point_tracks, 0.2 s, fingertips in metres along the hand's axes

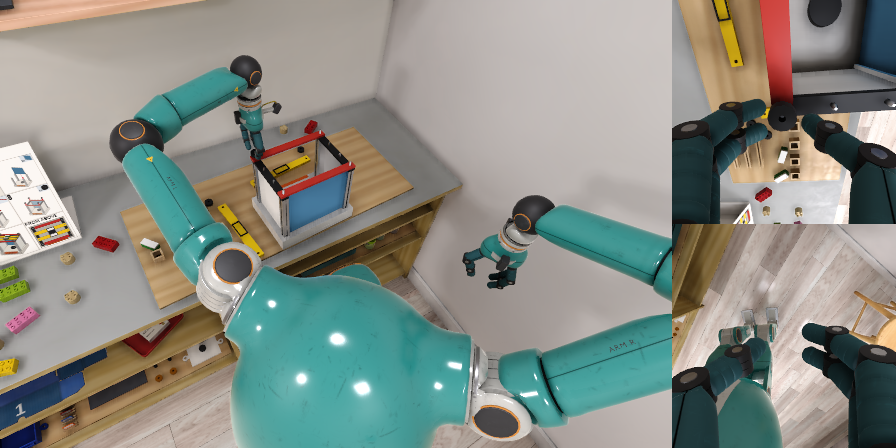R 339 119 872, -8 58 81, 92 35 -16, 31, tips 0 -25 145, 12 23 147, -12 23 147. L -227 -209 1055, -8 60 79, 46 73 -51, 30, tips 0 24 145, 12 -23 147, -12 -22 146. Base. Camera 1001, 8 -60 -79
0: (504.9, 247.3, 0.774)
1: (470.9, 270.6, 0.876)
2: (492.5, 278.8, 0.867)
3 thumb: (0.000, -0.025, 0.145)
4 index: (0.012, 0.023, 0.147)
5 middle: (-0.012, 0.023, 0.147)
10: (249.9, 112.5, 0.960)
11: (257.1, 153.9, 1.043)
12: (250.9, 142.8, 1.068)
13 thumb: (0.000, 0.024, 0.145)
14 index: (0.012, -0.023, 0.147)
15 middle: (-0.012, -0.022, 0.146)
base: (0.000, 0.000, 0.000)

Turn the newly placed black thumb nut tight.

0: (504.8, 247.2, 0.775)
1: (470.9, 270.6, 0.876)
2: (492.4, 278.8, 0.868)
3 thumb: (0.000, -0.024, 0.145)
4 index: (0.012, 0.023, 0.146)
5 middle: (-0.012, 0.023, 0.146)
10: (250.2, 112.0, 0.960)
11: (261.4, 151.8, 1.048)
12: (247.3, 144.1, 1.062)
14 index: (0.012, -0.024, 0.147)
